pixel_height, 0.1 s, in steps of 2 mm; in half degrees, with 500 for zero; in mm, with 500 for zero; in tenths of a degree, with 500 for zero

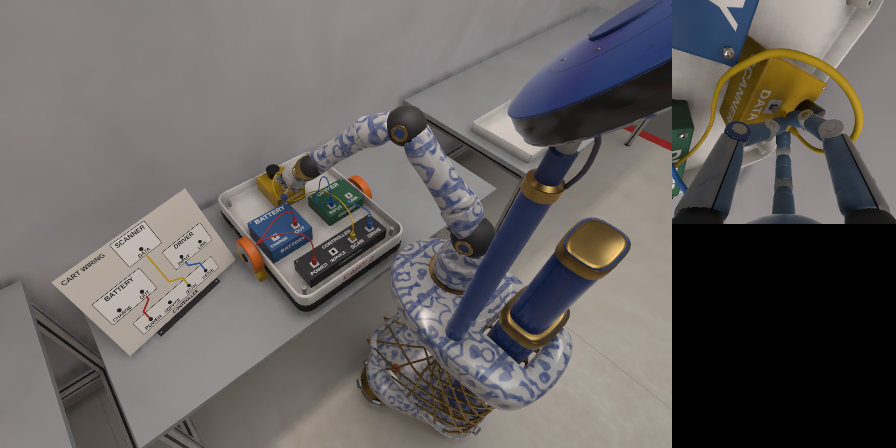R -170 915 969, -42 74 52, -47 -67 58, 3, tips 0 -4 143, 11 5 147, -12 6 147. Base. Camera 1824, 1 76 64, 100 -1 0

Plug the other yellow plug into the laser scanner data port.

R285180454500500499501t500510494i478489485m522488485 B500500500
